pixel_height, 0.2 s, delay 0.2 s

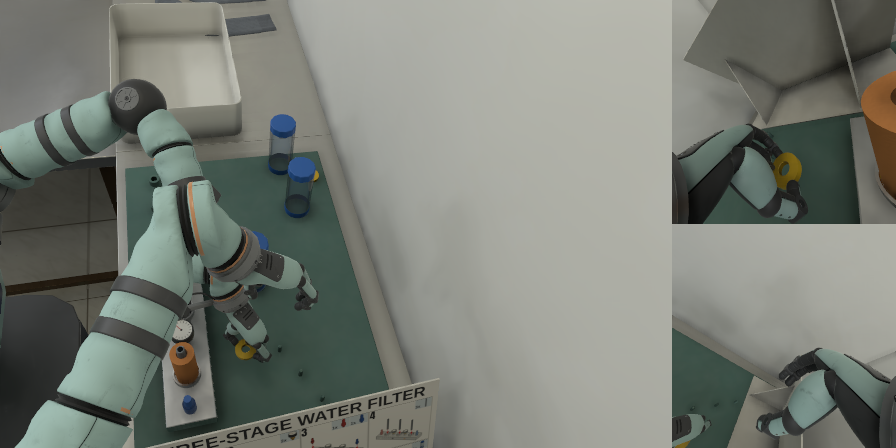R 7 624 313, 0 100 1, 100 0 -5, 50, tips 13 8 105, 17 71 106, 4 70 106. L -38 911 341, -8 99 -13, -85 0 52, 20, tips 14 -16 91, 14 -61 91, 5 -37 57. Base. Camera 985, 11 81 57, 99 -14 0

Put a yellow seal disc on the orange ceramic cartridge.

R276295361500500500501t500500500i500500500m500500500 L220334163500472500485t500497499i501506499m500499497 B500500500
